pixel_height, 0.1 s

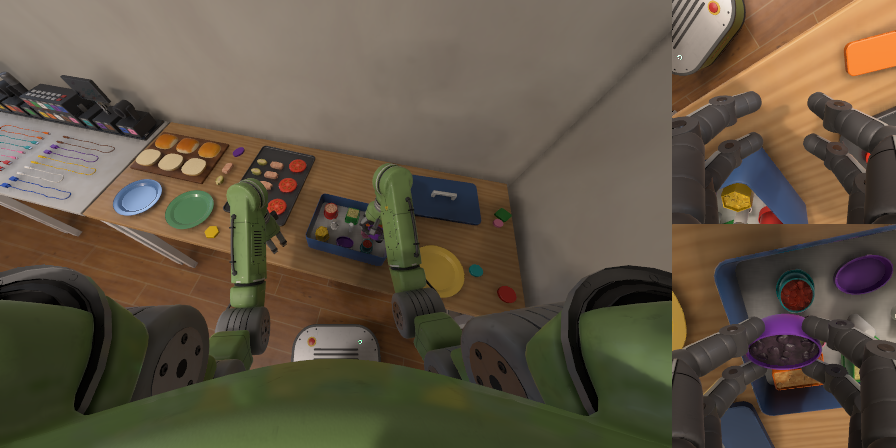R 139 676 360, 1 100 0, -90 1 43, 27, tips 19 -21 146, 18 21 146, -18 22 145, -18 -22 146. L -217 697 330, 0 100 0, -69 0 73, 34, tips 19 25 147, 18 -25 146, -18 -25 147, -18 25 146. Base. Head 0 60. Camera 820, 0 87 49, 100 0 0

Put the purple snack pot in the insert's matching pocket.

R360228145500491501485t500506498i500490497m500491497r500510497 L272240123500500500501t500499500i500500500m500500500r500500500 B500500500
